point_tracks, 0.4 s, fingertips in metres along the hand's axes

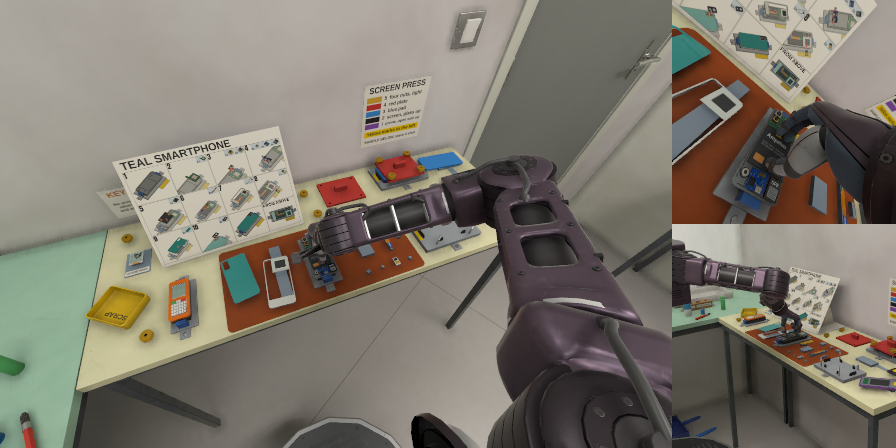R -39 66 663, -1 66 75, -33 -71 62, 32, tips 14 17 104, 20 62 105, 5 62 105, -8 33 56, -18 33 50. Base. Head -20 49. Camera 582, 0 -66 -75
0: (316.0, 216.7, 0.573)
1: (321.6, 259.9, 0.647)
2: (315.1, 242.7, 0.680)
3 thumb: (0.014, 0.017, 0.104)
4 index: (0.020, 0.062, 0.105)
5 middle: (0.005, 0.062, 0.105)
6 ring: (-0.008, 0.033, 0.056)
7 little: (-0.018, 0.033, 0.050)
base: (0.000, 0.000, 0.000)
head: (-0.352, 0.849)

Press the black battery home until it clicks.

0: (319.7, 218.5, 0.580)
1: (325.3, 260.9, 0.655)
2: (318.8, 244.1, 0.687)
3 thumb: (0.011, 0.018, 0.105)
5 middle: (0.005, 0.061, 0.106)
6 ring: (-0.008, 0.034, 0.055)
7 little: (-0.017, 0.033, 0.050)
